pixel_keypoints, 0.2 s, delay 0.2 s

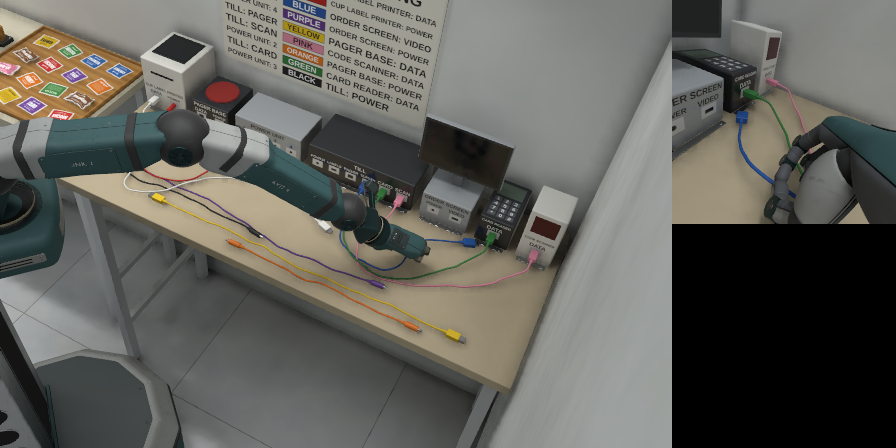R 164 64 1525, 16 31 94, 91 33 -26, 0, tips 19 36 106, 21 48 108, 6 45 64. Base. Camera 2039, 6 -67 -74

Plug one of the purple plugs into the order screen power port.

R567550474571565476578572475t500504498i500495497m500500500 B500500500
